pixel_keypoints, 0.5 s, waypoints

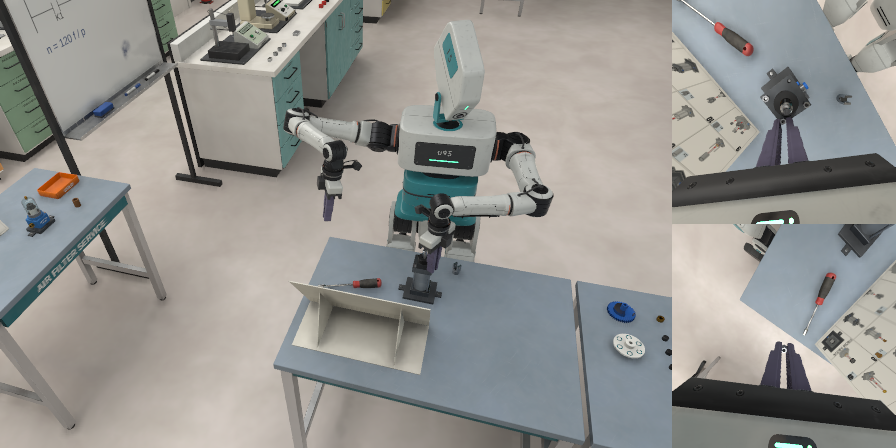R -30 -28 1695, -11 77 63, 21 63 -74, 9. L 321 143 1632, 3 76 65, 70 -48 53, 10. Base. Camera 1348, -3 -76 -65

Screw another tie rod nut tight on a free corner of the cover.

R494444499489485497491489502 L596524499597565491586561508 B500500500
